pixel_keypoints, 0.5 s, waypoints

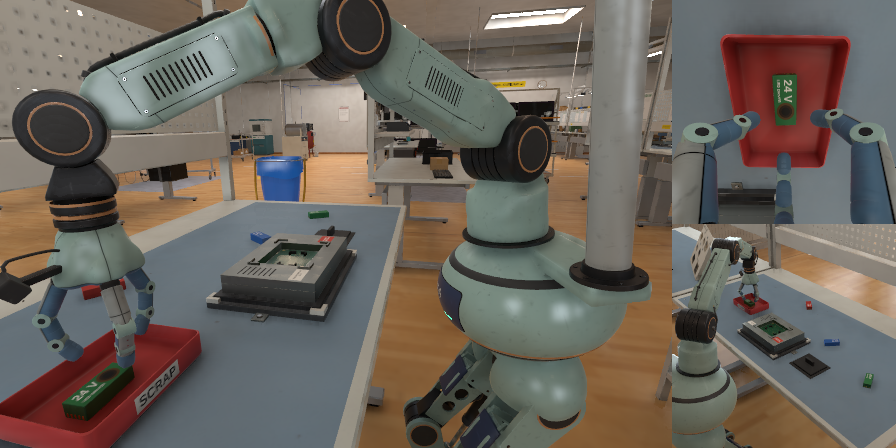R -271 144 425, 2 96 27, -73 -17 66, 63, tips 0 -39 146, 37 21 146, -33 19 146. Base. Camera 1169, -2 -96 -27

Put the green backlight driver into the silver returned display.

R329455728351585713335559710t500499500i498499500m498501500 B500500500
